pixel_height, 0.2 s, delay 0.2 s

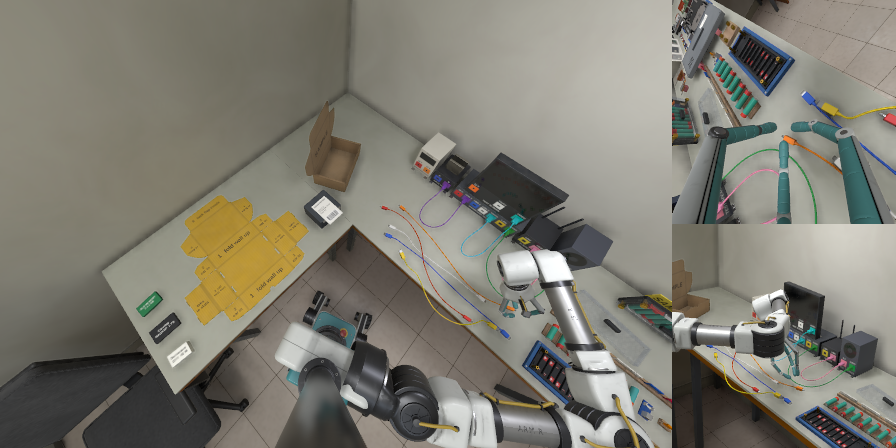R 633 850 8, 48 78 -40, -65 62 44, 25, tips 0 -19 200, 16 9 200, -16 9 199. Base. Camera 930, -1 93 37, 100 1 0

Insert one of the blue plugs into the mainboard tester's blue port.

R506323047494526487501t500500500i500500500m500500500 B500500500
